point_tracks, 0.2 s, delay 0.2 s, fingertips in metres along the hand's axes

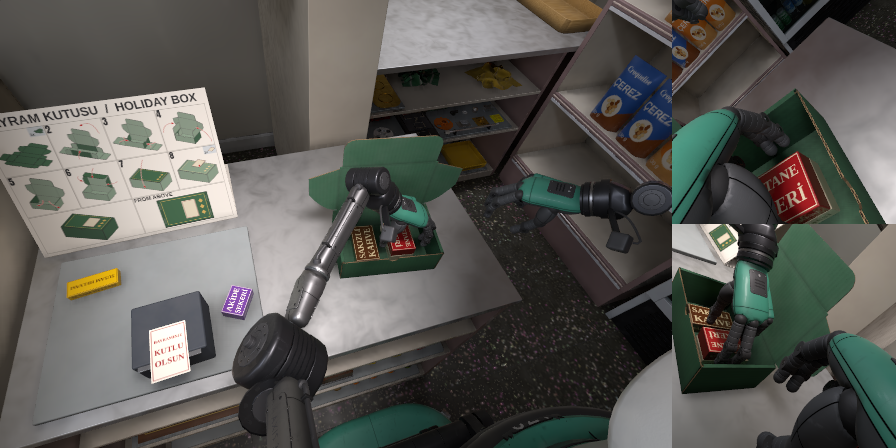R 336 -10 684, -30 43 85, -80 -60 2, 46, tips 15 17 124, 24 77 126, 6 77 125, -10 40 66, -21 39 60. L 153 39 772, -5 58 81, -99 10 -13, 78, tips 14 0 124, 24 -93 125, 6 -93 126, -10 -40 66, -22 -39 60. Base. Camera 696, 5 -58 -81
0: (553.2, 187.2, 0.582)
1: (515.7, 227.9, 0.684)
2: (489.2, 208.3, 0.685)
3 thumb: (0.015, 0.017, 0.124)
4 index: (0.024, 0.077, 0.126)
5 middle: (0.006, 0.077, 0.125)
6 ring: (-0.010, 0.040, 0.066)
7 little: (-0.021, 0.039, 0.060)
10: (415.2, 207.1, 0.675)
11: (381.6, 242.3, 0.766)
12: (423.2, 237.8, 0.779)
13 thumb: (0.014, 0.000, 0.124)
14 index: (0.024, -0.093, 0.125)
15 middle: (0.006, -0.093, 0.126)
16 ring: (-0.010, -0.040, 0.066)
17 little: (-0.022, -0.039, 0.060)
base: (0.000, 0.000, 0.000)

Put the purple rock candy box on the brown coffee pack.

0: (553.3, 187.2, 0.582)
1: (515.7, 227.9, 0.684)
2: (489.2, 208.3, 0.685)
3 thumb: (0.015, 0.016, 0.124)
4 index: (0.023, 0.077, 0.126)
6 ring: (-0.010, 0.041, 0.065)
10: (402.6, 193.1, 0.615)
11: (368.4, 235.0, 0.703)
12: (412.4, 226.6, 0.721)
14 index: (0.024, -0.092, 0.125)
16 ring: (-0.010, -0.040, 0.065)
17 little: (-0.021, -0.040, 0.059)
